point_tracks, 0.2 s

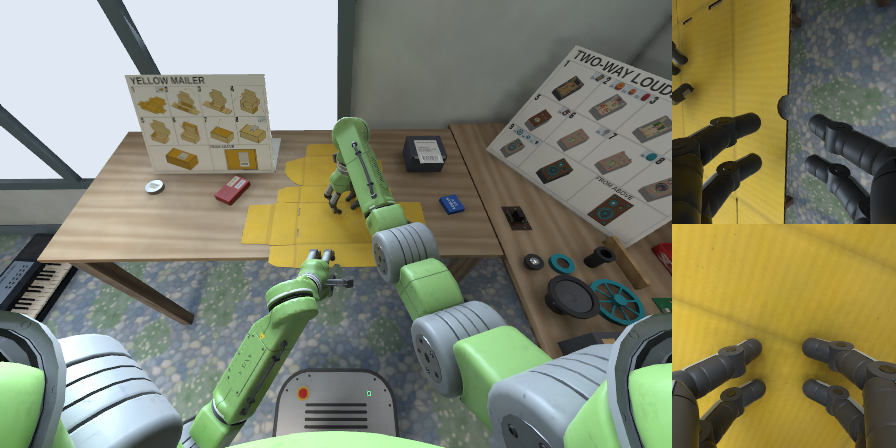R 25 -61 818, -5 58 81, 92 -29 26, 30, tips 18 -24 147, 18 22 145, -18 23 145, -18 -23 146. L -28 118 696, 19 -8 98, 2 100 8, 36, tips 19 26 147, 18 -26 147, -18 -26 147, -18 26 147. Base. Head 0 55. Camera 652, 0 -57 -82
0: (346.2, 175.3, 0.721)
1: (335.8, 205.6, 0.812)
2: (350.3, 201.2, 0.825)
3: (0.018, -0.024, 0.147)
4: (0.018, 0.022, 0.145)
5: (-0.018, 0.023, 0.145)
6: (-0.018, -0.023, 0.146)
10: (312.0, 280.7, 0.579)
11: (324.7, 277.5, 0.698)
12: (324.2, 256.8, 0.694)
13: (0.019, 0.026, 0.147)
14: (0.018, -0.026, 0.147)
15: (-0.018, -0.026, 0.147)
16: (-0.018, 0.026, 0.147)
base: (0.000, 0.000, 0.000)
head: (0.002, 0.961)

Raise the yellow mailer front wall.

0: (346.2, 178.5, 0.731)
1: (334.7, 208.6, 0.819)
2: (350.6, 204.0, 0.835)
4: (0.018, 0.028, 0.148)
5: (-0.018, 0.026, 0.148)
6: (-0.018, -0.024, 0.147)
10: (312.0, 273.9, 0.596)
11: (324.5, 272.0, 0.715)
12: (324.0, 251.7, 0.711)
13: (0.019, 0.027, 0.147)
